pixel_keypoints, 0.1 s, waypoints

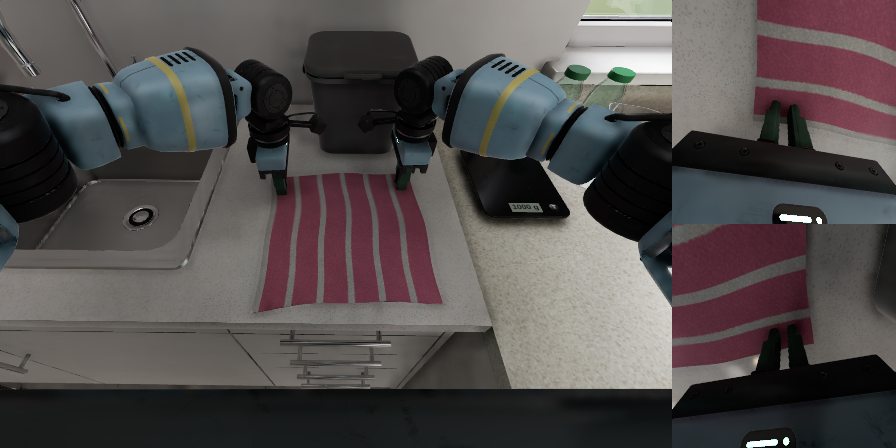R 137 -89 632, 0 62 79, -5 -79 61, 11. L -113 -78 623, 0 61 79, 4 79 -61, 12. Base. Head 0 52. Camera 1365, 0 -62 -79

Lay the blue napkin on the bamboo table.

R576366499565443504563433493 L435373499445450504446440493 B499500500 E497498
